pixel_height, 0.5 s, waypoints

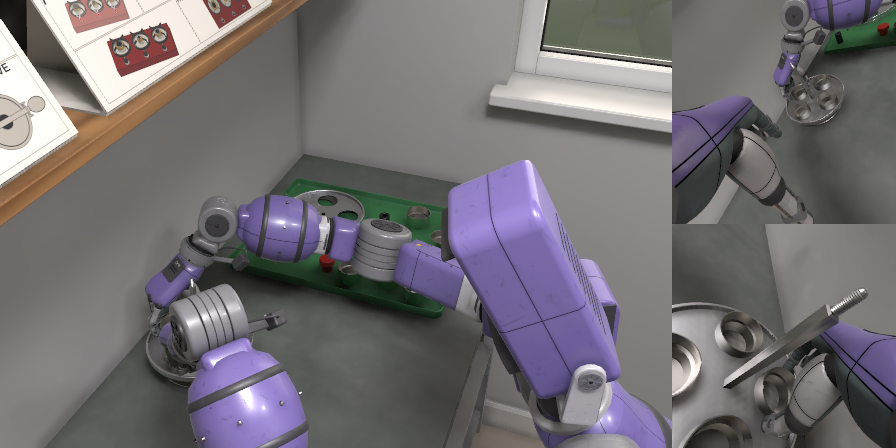R -299 894 986, -8 99 12, -81 1 -59, 39, tips 15 9 124, 15 83 126, 6 44 68, -10 41 61. L -183 726 685, -1 100 0, 51 0 -86, 66, tips 15 9 124, 15 -101 125, 6 -44 74, -10 -40 66. Base. Camera 952, 0 57 82, 100 0 0

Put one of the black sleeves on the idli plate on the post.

R193290108494512500490t501509499i501492499m500500504r500500503 L203379226t500499500i500498500m500500500r500500500 B500500500
